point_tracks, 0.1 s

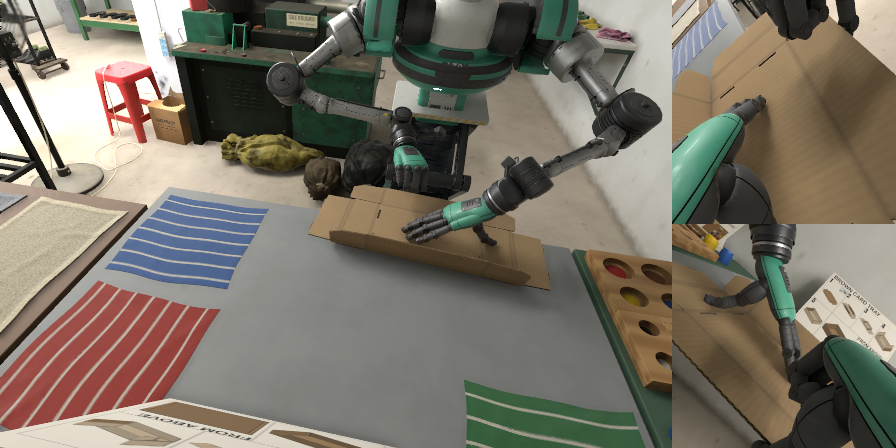R 196 -58 915, -1 98 18, 11 18 -98, 23, tips 19 3 124, 21 42 64, 5 40 64, -10 37 58, -28 36 54. L 264 41 847, -1 78 63, 98 14 -15, 96, tips 16 37 105, 26 -144 96, 9 -156 99, -18 -145 97, -38 -124 85. Base. Camera 1357, 5 -76 -65
0: (416.9, 149.8, 0.893)
1: (411.7, 198.5, 0.936)
2: (417.3, 200.6, 0.894)
3: (0.019, 0.003, 0.124)
4: (0.021, 0.042, 0.064)
5: (0.005, 0.040, 0.064)
6: (-0.010, 0.037, 0.058)
7: (-0.028, 0.036, 0.054)
10: (463.0, 197.9, 0.772)
11: (477.3, 244.9, 0.838)
12: (425.1, 237.3, 0.856)
13: (0.016, 0.037, 0.105)
14: (0.026, -0.144, 0.096)
15: (0.009, -0.156, 0.099)
16: (-0.018, -0.145, 0.097)
17: (-0.038, -0.124, 0.085)
base: (0.000, 0.000, 0.000)

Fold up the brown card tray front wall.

0: (417.8, 145.7, 0.882)
1: (412.5, 195.1, 0.925)
2: (418.1, 197.1, 0.884)
3: (0.022, 0.004, 0.124)
10: (461.9, 201.0, 0.779)
11: (477.0, 247.2, 0.844)
12: (425.1, 239.6, 0.865)
13: (0.015, 0.037, 0.106)
14: (0.026, -0.144, 0.097)
15: (0.015, -0.145, 0.110)
17: (-0.039, -0.126, 0.081)
